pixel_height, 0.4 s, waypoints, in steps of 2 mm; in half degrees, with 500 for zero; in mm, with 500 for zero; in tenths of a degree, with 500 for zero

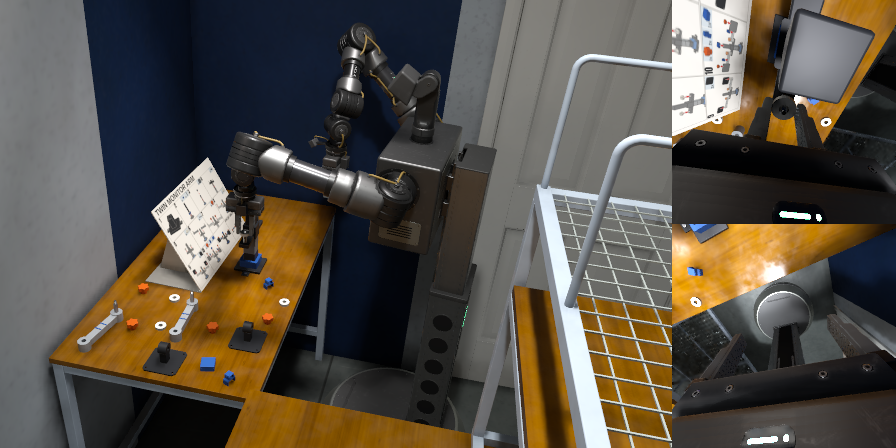R 58 930 1840, 0 100 0, 33 0 95, 110. L -213 1036 1702, 0 100 0, 99 0 -17, 31. Base. Camera 2013, 4 50 86, 100 -7 0

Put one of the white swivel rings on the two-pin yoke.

R332186541 L244237474501499500469 B500500500
